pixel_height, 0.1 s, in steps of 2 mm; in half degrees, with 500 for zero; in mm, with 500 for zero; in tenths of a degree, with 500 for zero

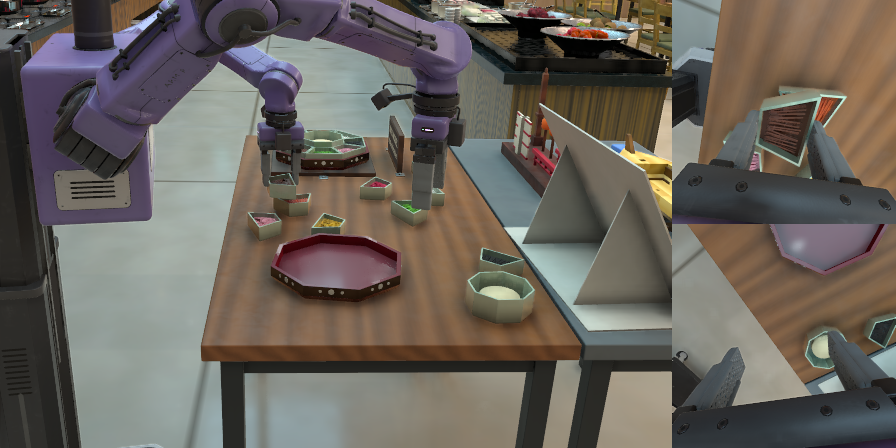R 155 385 1091, 0 100 0, 31 0 95, 94. L -105 531 1552, 0 100 0, 98 0 22, 54. Base. Camera 1413, 1 38 93, 100 -3 0

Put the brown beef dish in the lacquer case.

R428189514 L282186441499545500485 B500500500
